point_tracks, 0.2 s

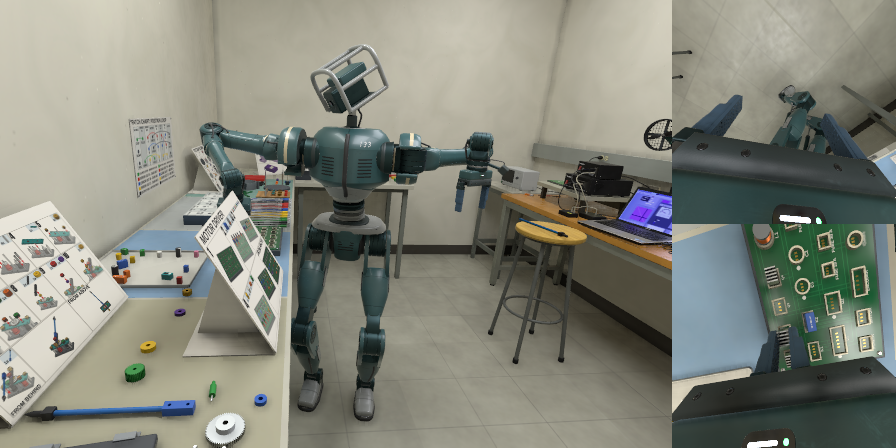R -362 16 1343, -7 80 60, 99 1 10, 15. L 446 -58 1212, -5 96 29, -84 11 -53, 110. Base. Camera 500, 5 -96 -29
0: (233.1, 199.9, 1.271)
1: (231.4, 227.3, 1.341)
2: (241.1, 227.3, 1.344)
10: (475.6, 169.2, 1.177)
11: (456.5, 207.2, 1.178)
12: (482.0, 203.7, 1.246)
base: (0.000, 0.000, 0.000)

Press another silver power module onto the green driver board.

0: (233.2, 199.9, 1.271)
1: (232.5, 227.3, 1.341)
2: (240.3, 227.3, 1.344)
